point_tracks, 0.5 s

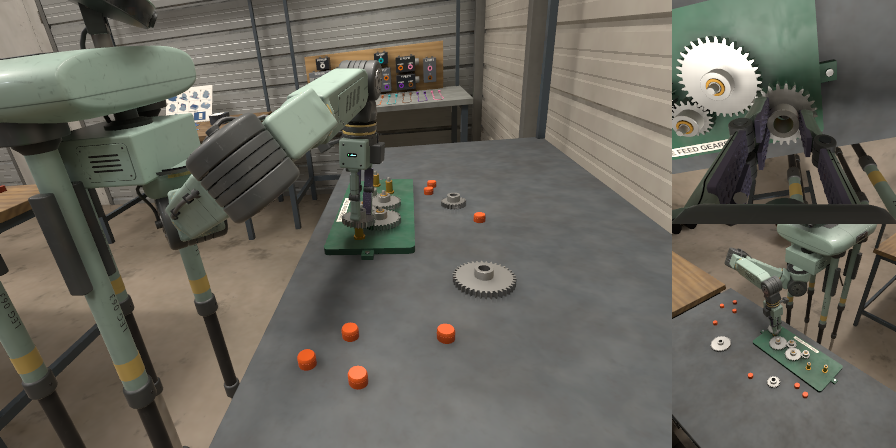R 46 -32 811, 1 91 41, -35 39 -85, 28. Base. Camera 387, -11 -91 -41
0: (358.1, 149.1, 0.762)
1: (361.1, 203.2, 0.832)
2: (353.8, 211.6, 0.790)
base: (0.000, 0.000, 0.000)

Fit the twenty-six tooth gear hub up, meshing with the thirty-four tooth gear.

0: (356.9, 151.2, 0.763)
1: (357.0, 205.6, 0.829)
2: (356.1, 212.8, 0.794)
